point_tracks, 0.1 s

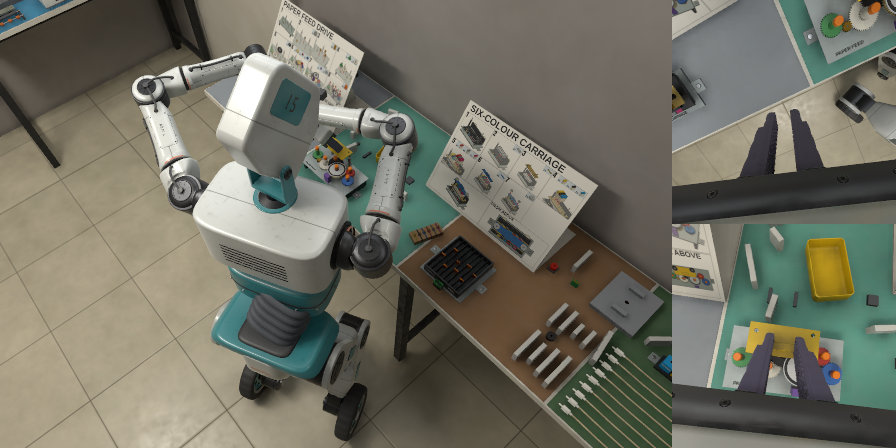R -5 -242 1659, 41 23 88, 65 61 -46, 27. L -205 -309 1702, 5 57 82, 39 75 -54, 19. Base. Camera 2150, -6 -57 -82
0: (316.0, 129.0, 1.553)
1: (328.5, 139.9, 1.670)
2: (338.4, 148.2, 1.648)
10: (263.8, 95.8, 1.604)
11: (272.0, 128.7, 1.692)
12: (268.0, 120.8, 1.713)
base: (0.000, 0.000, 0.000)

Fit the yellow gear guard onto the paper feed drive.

0: (316.4, 129.3, 1.554)
1: (331.6, 142.5, 1.664)
2: (335.9, 146.1, 1.655)
10: (263.8, 95.7, 1.604)
11: (272.0, 128.7, 1.692)
12: (268.0, 120.8, 1.713)
base: (0.000, 0.000, 0.001)
